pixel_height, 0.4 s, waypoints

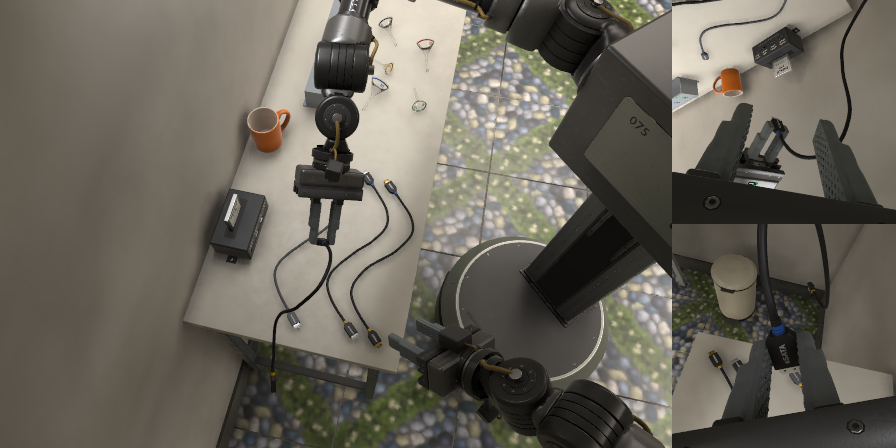R -51 868 368, -15 62 -77, -94 -32 -8, 21. L 88 836 189, -60 61 52, -79 -37 -49, 48. Camera 1203, -3 91 41, 100 3 0

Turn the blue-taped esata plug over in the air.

R312307328465509499480 L398350376526466505490
